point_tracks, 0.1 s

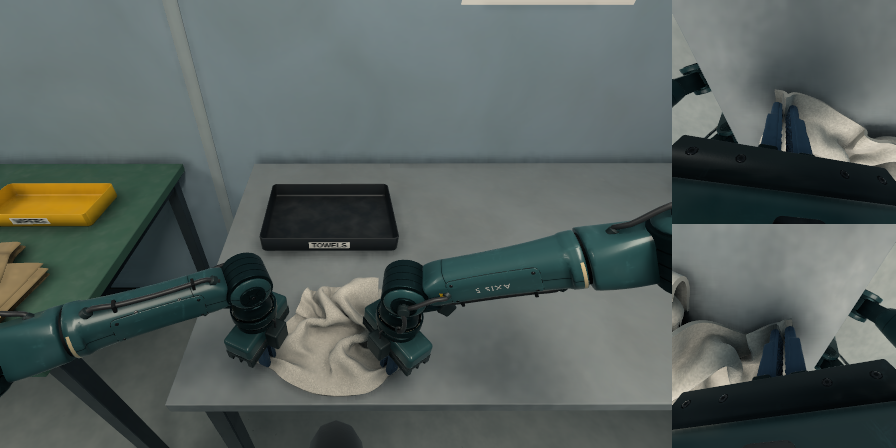R 94 248 587, 0 77 64, 55 53 -64, 5. L -125 239 598, 1 77 64, 41 -59 70, 7. Base. Head 0 40. Camera 1384, 0 -77 -64
0: (396.4, 323.9, 0.511)
1: (383.6, 357.1, 0.595)
2: (392.8, 368.6, 0.579)
10: (255.5, 316.0, 0.521)
11: (270.2, 348.6, 0.608)
12: (262.0, 361.4, 0.589)
base: (0.000, 0.000, 0.000)
head: (0.000, 0.699)

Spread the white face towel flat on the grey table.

0: (396.8, 325.5, 0.512)
1: (384.9, 359.7, 0.595)
2: (392.3, 368.8, 0.582)
10: (255.4, 317.2, 0.523)
11: (270.0, 349.8, 0.609)
12: (261.6, 363.0, 0.590)
